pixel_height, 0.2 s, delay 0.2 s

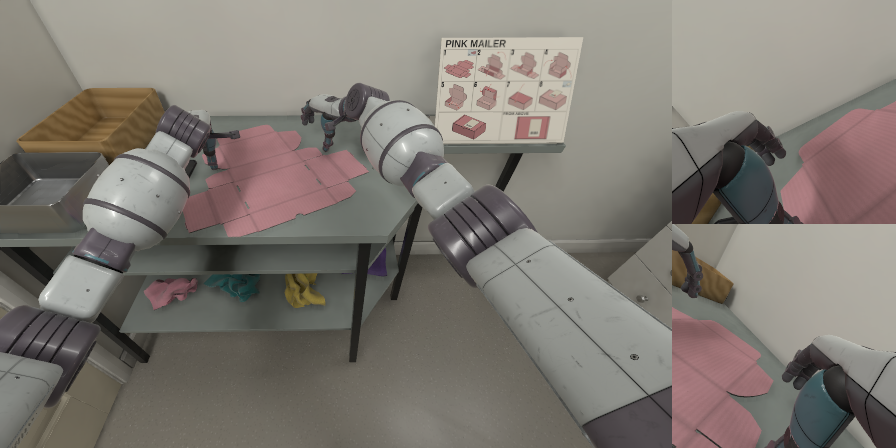R -59 482 862, -24 91 32, -54 -40 74, 90, tips 22 3 153, 30 113 154, 6 113 154. L -365 480 772, -14 92 38, 32 40 -86, 90, tips 21 -3 154, 30 -113 155, 6 -113 154. Base. Head 0 46. Camera 528, 0 72 70, 100 0 0

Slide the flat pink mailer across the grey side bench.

R316136033500500500501t500500500i500500500m500500500 L210151036500500500499t499500500i500500500m500500500 B500500500 E500499
